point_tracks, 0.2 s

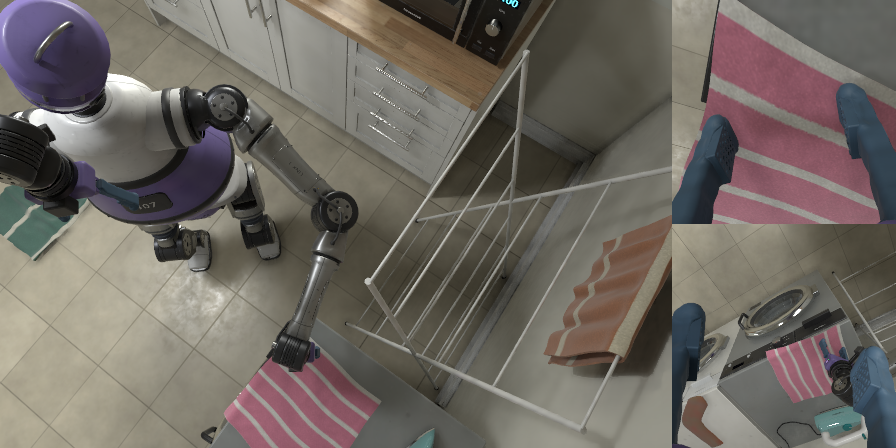R -397 -29 750, 1 28 96, 99 -16 4, 100. L -93 335 1174, 1 28 96, 100 1 -1, 70. Camera 2104, -1 -28 -96
0: (53.3, 178.1, 0.635)
1: (60.9, 211.2, 0.748)
2: (133.2, 199.5, 0.753)
10: (294.8, 351.0, 1.059)
11: (316.5, 351.5, 1.174)
12: (282.1, 351.2, 1.175)

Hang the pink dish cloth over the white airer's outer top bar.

0: (53.2, 178.2, 0.635)
1: (60.9, 211.3, 0.748)
2: (133.1, 199.6, 0.753)
10: (295.6, 350.9, 1.077)
11: (316.8, 351.5, 1.192)
12: (283.0, 351.2, 1.193)
